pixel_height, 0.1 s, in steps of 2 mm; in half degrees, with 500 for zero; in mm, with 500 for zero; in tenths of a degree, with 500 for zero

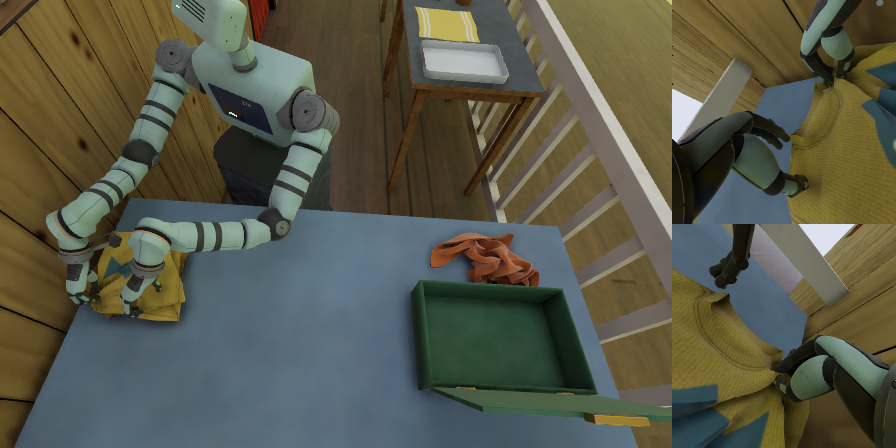R -563 839 300, 0 100 0, -18 0 -98, 0, tips 12 39 101, 18 46 104, 3 49 104. L -420 812 277, 0 100 0, 56 0 83, 49, tips 12 -8 104, 19 -70 106, 3 -70 106. Base. Camera 1697, 4 85 53, 100 -5 0

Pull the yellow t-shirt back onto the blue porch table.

R096293427500500500501t506527481i498479488m501488494 L147299439500500500499t501499501i500500500m501500500 B500500500
